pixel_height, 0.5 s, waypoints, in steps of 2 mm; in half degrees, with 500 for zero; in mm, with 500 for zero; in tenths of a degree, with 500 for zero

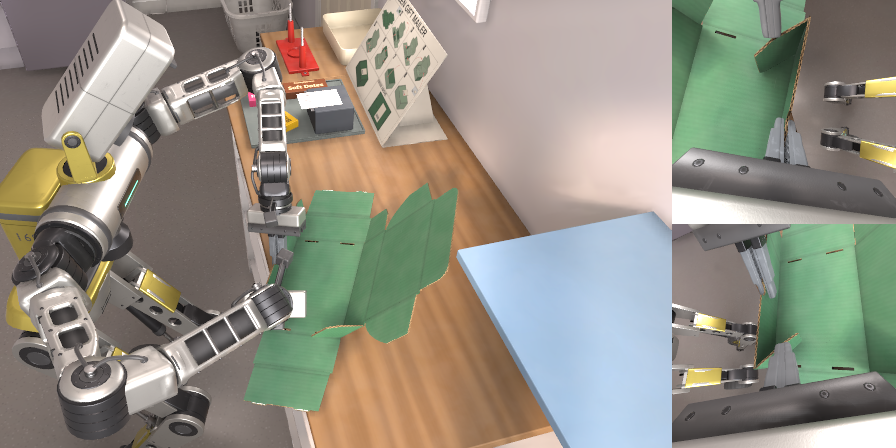R -93 941 743, 1 76 65, 100 -1 0, 0. L -104 959 862, 3 93 -36, -97 12 23, 3. Base. Camera 1817, 1 70 71, 100 -2 0

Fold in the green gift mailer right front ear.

R275295446501504501501 L278262428499500501497 B500500500
